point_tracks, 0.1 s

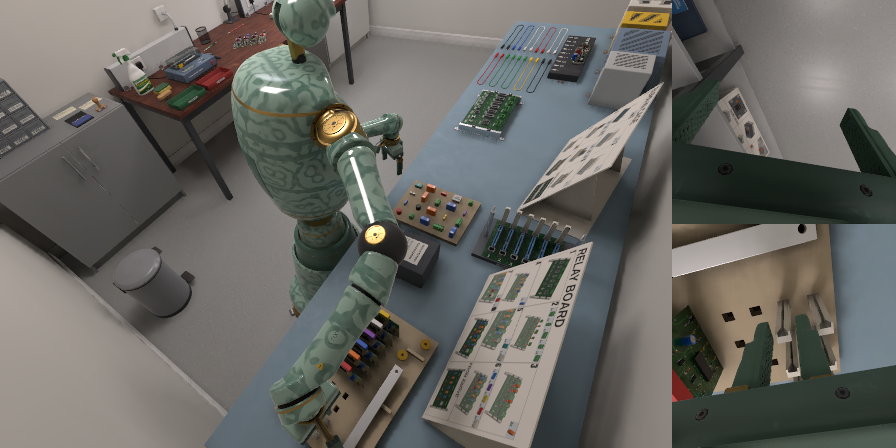R -31 407 705, 15 62 77, -63 66 -41, 22. L 243 -259 1457, 15 62 77, -42 -66 62, 110. Base. Camera 1697, -15 -62 -77
0: (308.2, 404.5, 0.613)
1: (326.7, 407.2, 0.714)
2: (313.9, 425.1, 0.697)
10: (390.3, 141.0, 1.365)
11: (383.3, 155.4, 1.497)
12: (399.0, 171.8, 1.416)
base: (0.000, 0.000, 0.000)

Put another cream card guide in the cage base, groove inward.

0: (308.6, 404.8, 0.616)
1: (327.0, 407.5, 0.716)
2: (314.2, 425.3, 0.699)
10: (390.4, 141.0, 1.365)
11: (383.4, 155.4, 1.497)
12: (399.1, 171.8, 1.416)
